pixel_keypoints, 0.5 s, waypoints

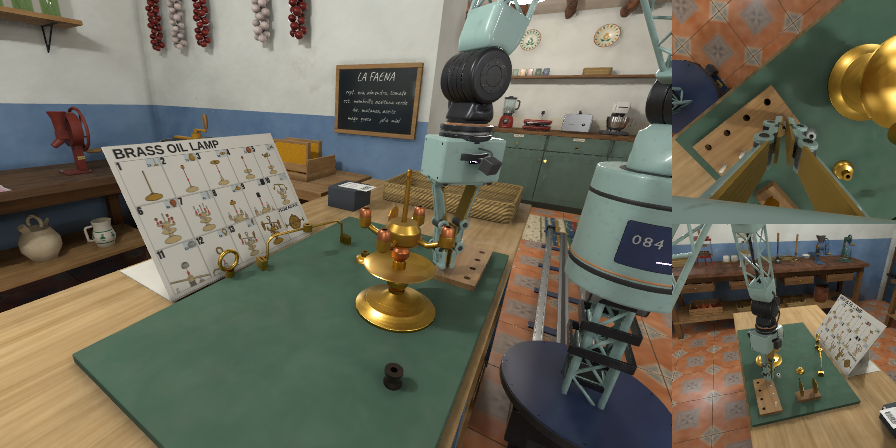R 225 66 676, -3 94 35, -98 4 -20, 6. Camera 355, 3 -94 -35

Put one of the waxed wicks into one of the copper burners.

R628368413621465418613465420
